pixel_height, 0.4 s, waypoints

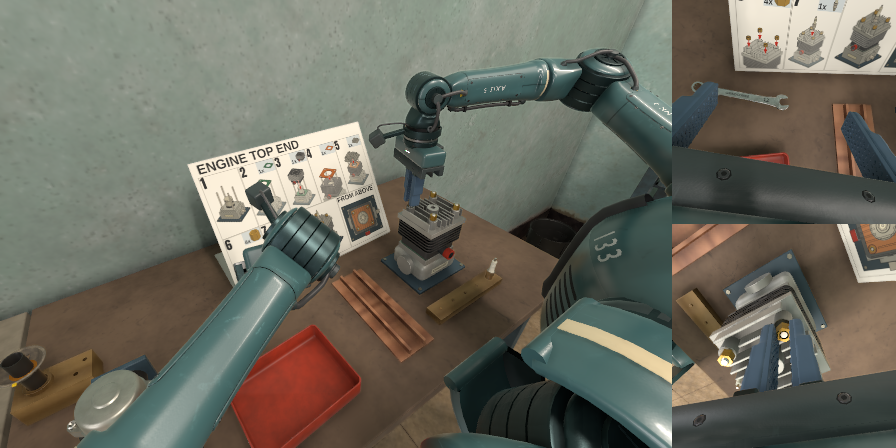R 152 339 563, -1 100 0, -31 0 95, 12. L -94 342 371, -27 71 65, 92 -1 39, 110. Base. Camera 525, -1 58 81, 100 2 0

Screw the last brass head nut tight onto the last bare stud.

R411197186499602499496 L282262183
